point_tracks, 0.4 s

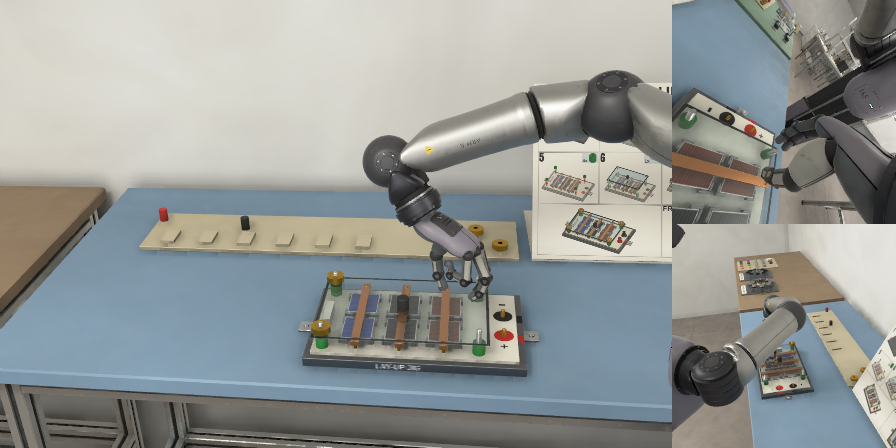R 170 87 1123, 6 90 43, 85 18 -50, 34, tips 12 16 104, 20 62 105, 5 62 105, -8 34 55. Base. Camera 694, -5 -89 -45
0: (458.5, 207.0, 1.071)
1: (440.5, 281.8, 1.136)
2: (476.5, 290.2, 1.109)
3: (0.012, 0.016, 0.104)
4: (0.020, 0.062, 0.105)
5: (0.005, 0.062, 0.105)
6: (-0.008, 0.034, 0.055)
base: (0.000, 0.000, 0.000)

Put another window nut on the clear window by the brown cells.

0: (467.5, 167.8, 1.180)
1: (450.2, 243.1, 1.231)
2: (484.6, 237.8, 1.238)
3: (0.013, 0.016, 0.104)
4: (0.020, 0.063, 0.105)
6: (-0.009, 0.034, 0.055)
